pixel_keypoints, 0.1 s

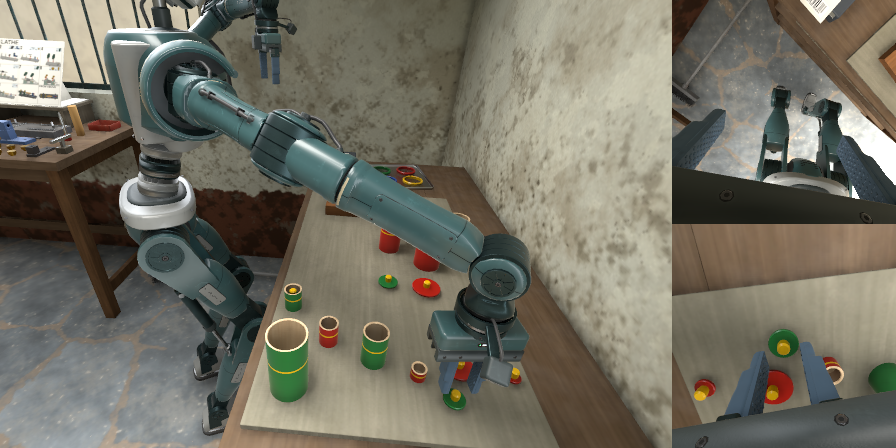R 178 229 501, -4 87 50, -100 -2 -5, 32. L -205 -455 1073, -4 86 51, 44 47 -76, 110. Base. Camera 1321, 4 -86 -51

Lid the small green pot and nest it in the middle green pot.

R640654511638741509603742509 L431214500 B500500500
